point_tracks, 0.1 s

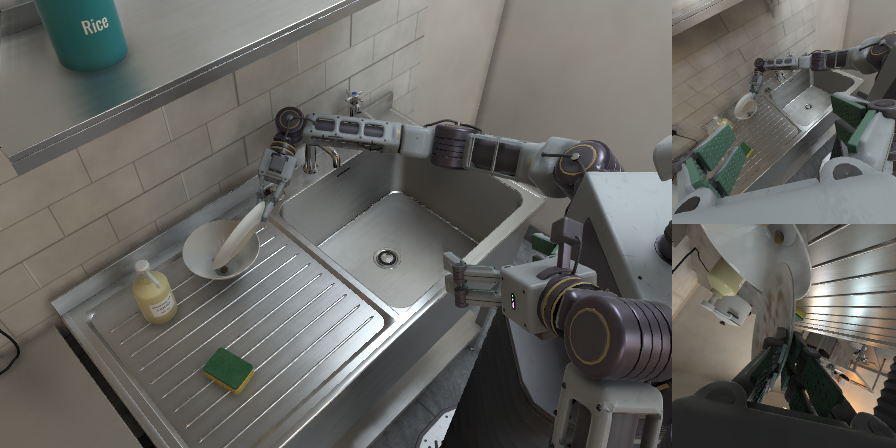R -174 -28 1284, -27 93 -25, 95 30 8, 5. L 202 48 701, -23 -23 94, 96 -19 19, 112. Camera 1414, 1 -66 -75
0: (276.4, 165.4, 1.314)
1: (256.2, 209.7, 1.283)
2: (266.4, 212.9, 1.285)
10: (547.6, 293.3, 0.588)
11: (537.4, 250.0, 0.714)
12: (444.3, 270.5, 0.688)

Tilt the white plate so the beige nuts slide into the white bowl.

0: (274.7, 163.8, 1.315)
1: (255.9, 208.4, 1.283)
2: (264.1, 210.8, 1.284)
10: (548.3, 293.3, 0.588)
11: (537.9, 250.0, 0.713)
12: (444.8, 270.3, 0.688)
